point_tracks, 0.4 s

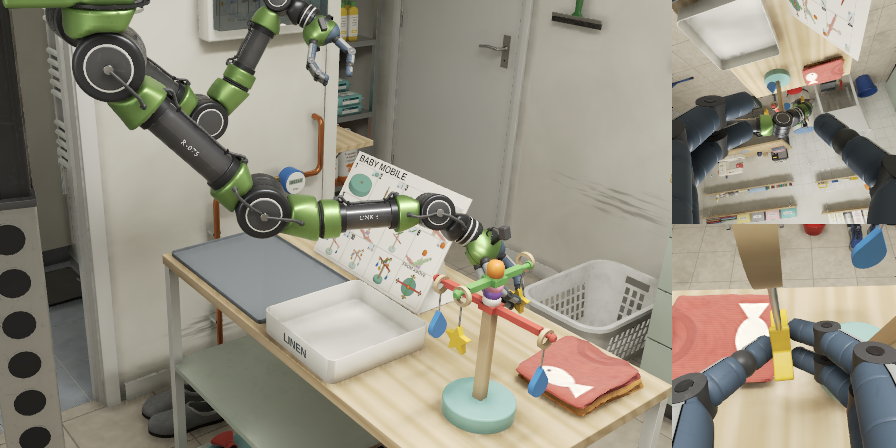R 353 146 1594, 48 84 -26, -74 23 -63, 8, tips 0 -14 145, 12 10 146, -12 11 147. L 0 -360 1941, 32 93 -19, 94 -28 22, 43, tips 0 30 145, 12 -30 147, -12 -30 147. Base. Camera 964, 3 -92 -40
0: (481.8, 245.3, 1.625)
1: (518.0, 294.7, 1.603)
2: (509.6, 298.7, 1.585)
3: (0.000, -0.014, 0.145)
4: (0.012, 0.010, 0.146)
5: (-0.012, 0.011, 0.147)
10: (319.3, 29.2, 1.964)
11: (347.3, 70.1, 1.948)
12: (322.7, 76.4, 1.934)
13: (0.000, 0.030, 0.145)
14: (0.012, -0.030, 0.147)
15: (-0.012, -0.030, 0.147)
base: (0.000, 0.000, 0.000)

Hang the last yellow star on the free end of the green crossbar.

0: (492.0, 249.0, 1.612)
1: (529.3, 297.9, 1.578)
2: (522.8, 300.8, 1.566)
3: (0.000, -0.006, 0.142)
4: (0.012, 0.004, 0.144)
5: (-0.012, 0.004, 0.144)
10: (319.2, 29.3, 1.963)
11: (347.3, 70.1, 1.947)
12: (322.7, 76.4, 1.934)
13: (0.000, 0.031, 0.146)
